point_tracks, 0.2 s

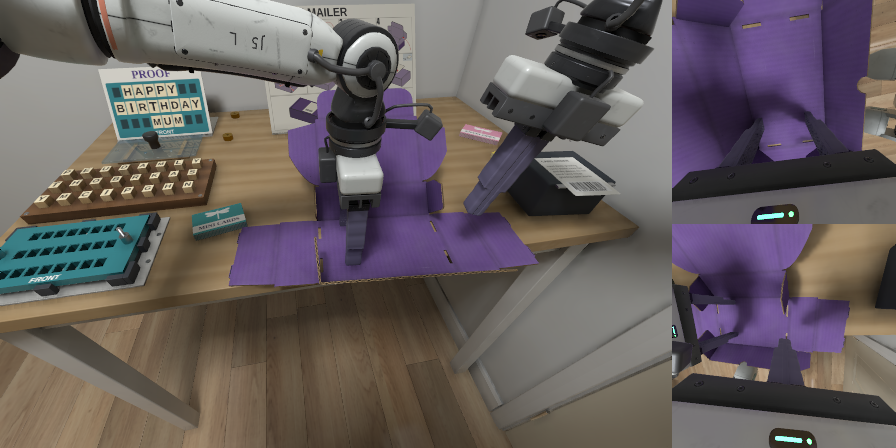R 195 -29 377, -23 69 69, 97 19 13, 0. L 23 22 450, 0 72 69, 9 69 -72, 76. Base. Head 4 44. Camera 343, 0 -72 -69
0: (539.9, 120.5, 0.294)
1: (468.8, 200.9, 0.375)
2: (481.8, 203.8, 0.378)
10: (352.0, 175.7, 0.366)
11: (352.8, 259.2, 0.415)
12: (345.4, 216.9, 0.484)
base: (0.000, 0.000, 0.000)
head: (0.068, 0.769)

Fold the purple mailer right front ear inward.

0: (557.9, 132.8, 0.273)
1: (490.3, 219.5, 0.354)
2: (504.4, 219.9, 0.356)
10: (351.8, 185.9, 0.378)
11: (352.4, 266.0, 0.427)
12: (345.2, 223.7, 0.496)
head: (0.070, 0.769)
